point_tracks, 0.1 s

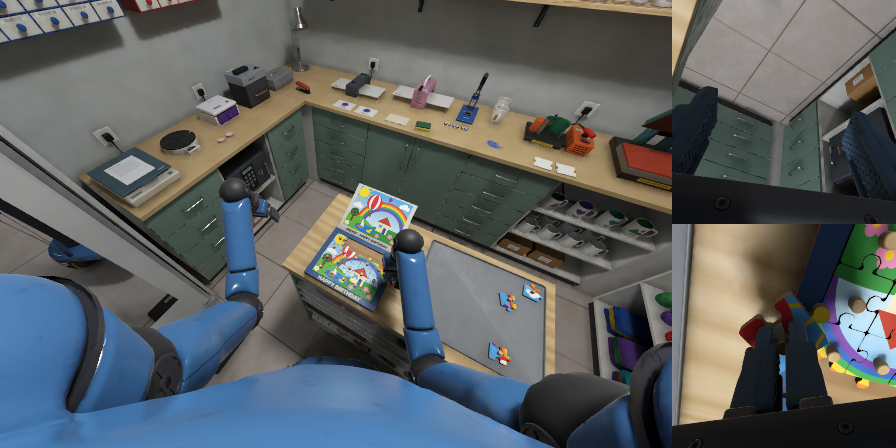R 200 183 793, 1 60 80, -100 -3 4, 10. L -269 -27 831, 4 28 96, -99 -10 7, 94. Base. Camera 822, 0 -59 -81
0: (399.0, 258.8, 0.697)
1: (395.9, 274.8, 0.792)
2: (387.3, 274.5, 0.794)
10: (249.3, 204.1, 0.716)
11: (247.6, 214.3, 0.835)
12: (277.4, 217.3, 0.827)
base: (0.000, 0.000, 0.000)

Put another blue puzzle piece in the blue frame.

0: (385.4, 247.0, 0.722)
1: (382.2, 264.4, 0.817)
2: (376.7, 262.8, 0.821)
10: (249.1, 204.2, 0.716)
11: (247.5, 214.3, 0.835)
12: (277.3, 217.3, 0.827)
